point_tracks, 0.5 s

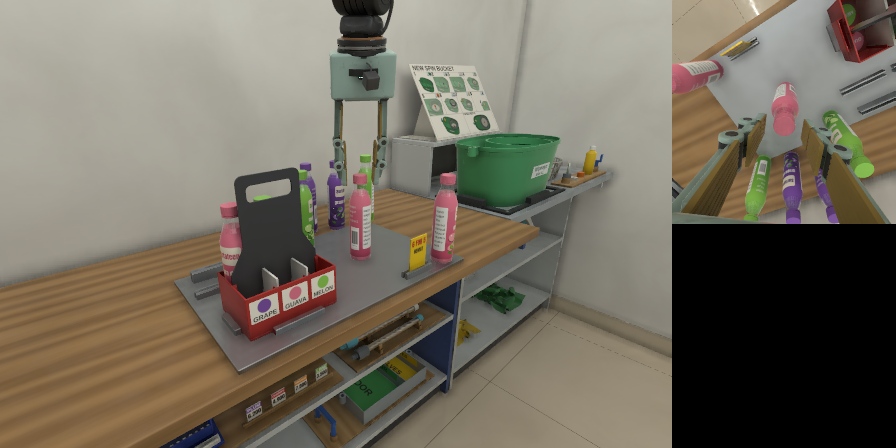R 52 -114 776, 2 85 52, -100 3 -2, 56. Camera 383, -3 -94 -35
0: (359.5, 116.1, 0.713)
1: (375.9, 170.7, 0.777)
2: (341.3, 171.8, 0.776)

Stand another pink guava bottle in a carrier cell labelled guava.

0: (359.4, 117.4, 0.714)
1: (369.1, 172.1, 0.777)
2: (348.2, 172.7, 0.777)
